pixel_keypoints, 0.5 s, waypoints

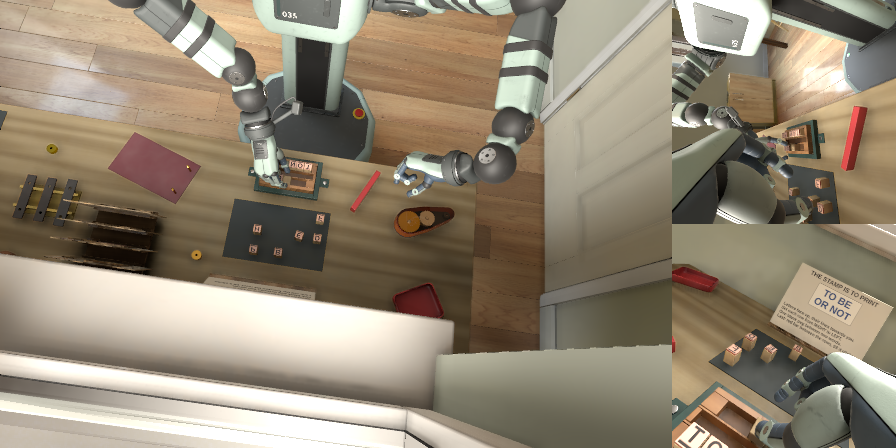R -115 -107 1034, 34 37 86, -14 93 -34, 13, tips 12 22 105, 13 57 105, 6 38 59, -8 34 54. L 141 -78 931, -42 57 71, 70 70 -15, 13, tips 12 -21 104, 13 -58 105, 6 -36 62, -9 -34 55. Base. Camera 1026, 8 -29 -95

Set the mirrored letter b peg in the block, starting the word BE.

R410454456439480459436497461t500500500i500499500m500499503r499500502 L599382500571450501562436500t500500500i500500500m500500500r500500500 B500500500
